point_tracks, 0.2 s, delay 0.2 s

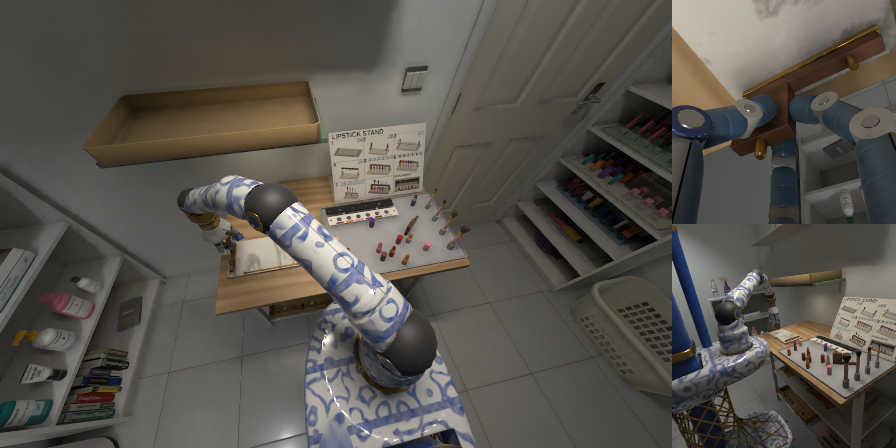R -389 80 807, -4 55 83, -75 53 -39, 10, tips 0 -14 145, 11 7 145, -11 6 146. Base. Head -11 54. Camera 771, 0 -59 -80
0: (213.4, 227.2, 0.707)
1: (231.1, 242.8, 0.813)
2: (223.2, 247.5, 0.801)
3: (0.000, -0.014, 0.145)
4: (0.011, 0.007, 0.145)
5: (-0.011, 0.006, 0.146)
base: (0.000, 0.000, 0.000)
head: (-0.199, 0.934)

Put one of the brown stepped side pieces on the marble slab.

0: (214.2, 227.8, 0.708)
1: (229.6, 243.8, 0.813)
2: (224.4, 247.0, 0.805)
3: (-0.001, -0.005, 0.141)
4: (0.007, 0.004, 0.144)
5: (-0.002, -0.004, 0.140)
head: (-0.197, 0.934)
